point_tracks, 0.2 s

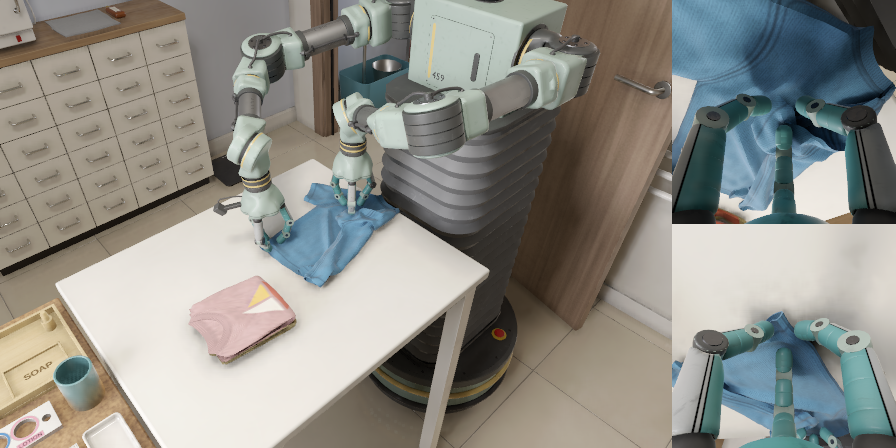R -147 37 1173, 10 79 60, 23 -61 76, 24, tips 0 -20 146, 17 10 146, -17 10 146. L 39 -50 1247, 1 76 65, 90 -29 33, 28, tips 0 22 147, 19 -11 147, -19 -11 147. Base. Camera 1642, 0 -76 -65
0: (259.9, 195.9, 1.101)
1: (266.9, 245.6, 1.156)
2: (273.2, 233.5, 1.190)
3: (0.000, -0.020, 0.146)
4: (0.017, 0.010, 0.146)
5: (-0.017, 0.010, 0.146)
10: (351.9, 160.4, 1.170)
11: (360.0, 199.5, 1.255)
12: (342.4, 205.0, 1.239)
13: (0.000, 0.022, 0.147)
14: (0.019, -0.011, 0.147)
15: (-0.019, -0.011, 0.147)
base: (0.000, 0.000, 0.000)

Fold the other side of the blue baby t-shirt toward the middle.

0: (259.8, 196.3, 1.101)
1: (266.6, 246.4, 1.156)
2: (273.3, 233.4, 1.191)
3: (0.000, -0.020, 0.147)
4: (0.021, 0.012, 0.148)
10: (351.9, 164.0, 1.176)
11: (359.9, 202.7, 1.262)
12: (342.4, 208.2, 1.246)
13: (0.000, 0.021, 0.147)
